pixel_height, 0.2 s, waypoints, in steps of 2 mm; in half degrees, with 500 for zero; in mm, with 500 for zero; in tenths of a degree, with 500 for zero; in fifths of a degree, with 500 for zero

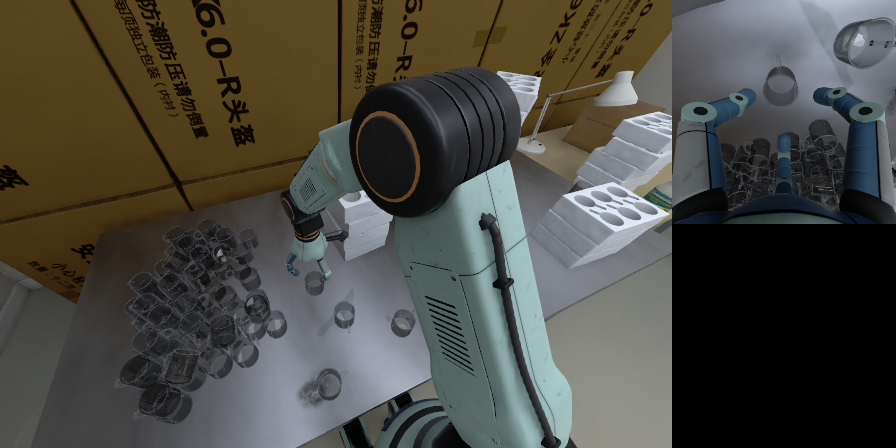R -67 602 390, 1 100 -1, -28 0 -96, 73, tips 0 -44 147, 40 23 147, -39 22 147. Base. Head -22 47. Camera 1505, 0 73 68, 100 0 0

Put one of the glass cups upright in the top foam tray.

R313272436500508500494t500502499i497499499m503498500 B500500500
